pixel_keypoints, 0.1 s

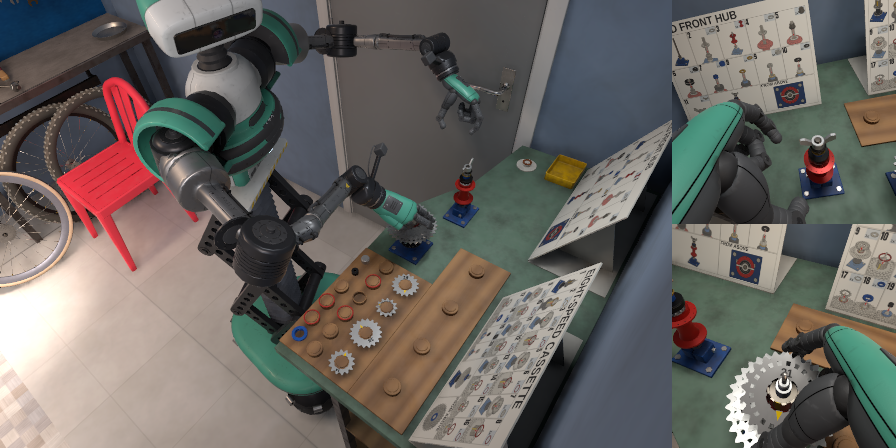R 191 -27 1159, 34 20 92, 81 42 -40, 96, tips 15 -10 124, 24 104 125, 7 104 125, -10 41 64, -22 39 59. L 319 -249 1184, -10 90 43, -88 -28 38, 40, tips 15 -9 117, 15 -85 118, 6 -43 75, -9 -40 66, -21 -39 60. Base. Camera 995, -10 -66 -74

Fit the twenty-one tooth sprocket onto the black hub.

R563460489t500498499i500502499m500503500r500499501l500500500 L629288500609354499630361501t500499500i500500500m500500500r500500499l500500500
